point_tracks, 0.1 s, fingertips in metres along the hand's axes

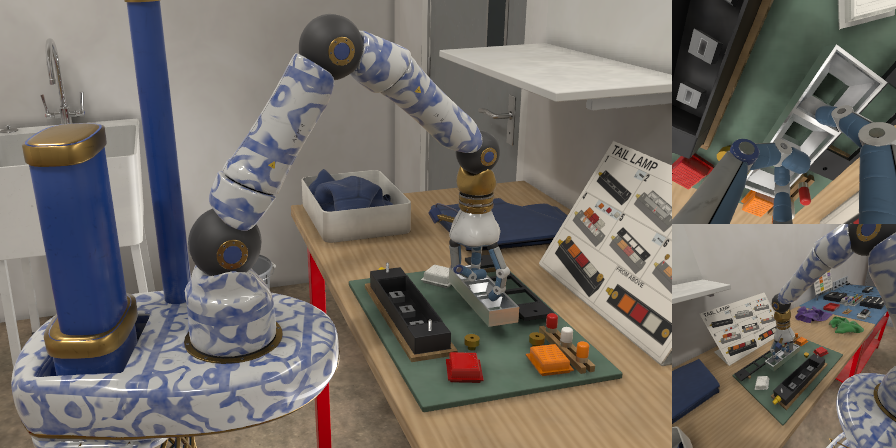R 250 112 1344, 3 93 36, 97 -12 21, 56, tips 0 17 120, 40 21 147, -40 21 147. Base. Camera 676, -3 -93 -36
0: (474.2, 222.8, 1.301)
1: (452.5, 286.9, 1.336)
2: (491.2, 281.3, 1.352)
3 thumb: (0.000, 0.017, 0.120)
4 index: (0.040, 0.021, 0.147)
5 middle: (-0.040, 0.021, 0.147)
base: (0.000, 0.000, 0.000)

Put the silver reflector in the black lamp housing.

0: (453.6, 209.5, 1.291)
1: (436.0, 273.9, 1.327)
2: (467.6, 269.6, 1.340)
3 thumb: (0.000, 0.017, 0.119)
4 index: (0.031, 0.019, 0.146)
5 middle: (-0.031, 0.020, 0.146)
